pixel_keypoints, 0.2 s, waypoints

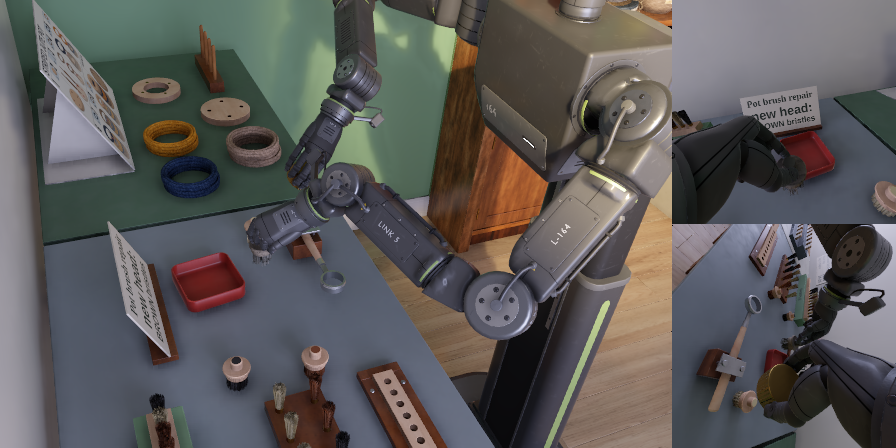R -60 -95 1263, -53 59 60, -16 63 -76, 44, tips 12 13 104, 17 69 105, 3 69 106, -11 61 102, -23 64 92. L -127 21 1151, -34 37 87, 84 -29 45, 6, tips 13 -27 104, 13 -53 105, 6 -38 53, -8 -34 48, -18 -34 44. Base. Camera 1707, 6 -79 -60

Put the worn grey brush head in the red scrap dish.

R502360500470413495465434504t503544481i500471493m501484496r501495499l500501500 L406473505395512503385517505t501489497i501511497m500500500r500500499l500500500 B500500500
